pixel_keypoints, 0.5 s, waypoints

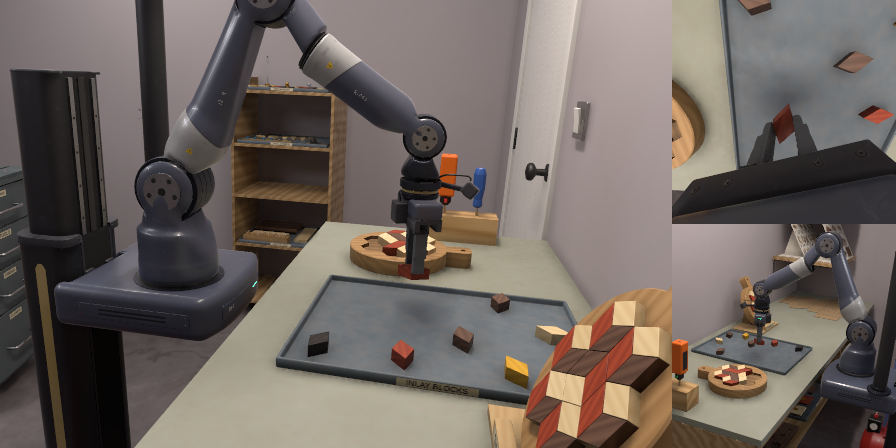R 139 69 926, -3 96 27, 16 27 -95, 28. Base. Camera 404, 4 -96 -27

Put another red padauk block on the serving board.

R555427693548508670554512704 B500500500
